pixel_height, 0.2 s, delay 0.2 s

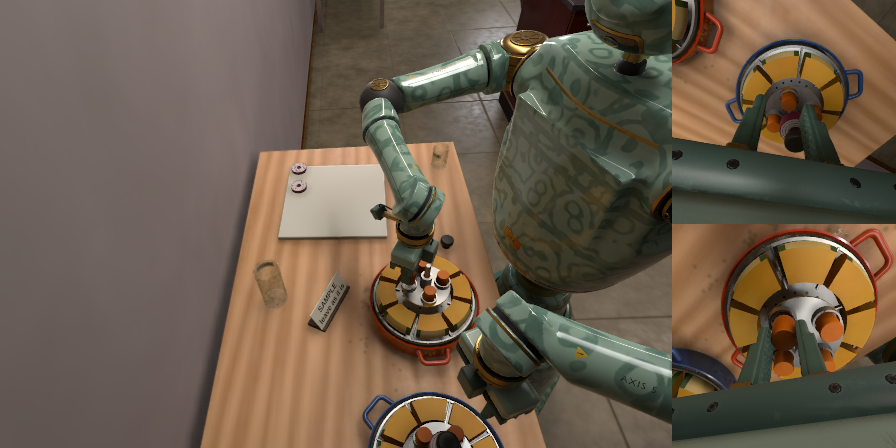R 105 716 492, 0 100 0, 49 0 87, 24. L 172 640 213, 0 100 0, 32 0 -95, 36. Base. Camera 867, -5 75 67, 100 7 0

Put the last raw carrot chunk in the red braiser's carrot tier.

R409275142499500500497 B500500500
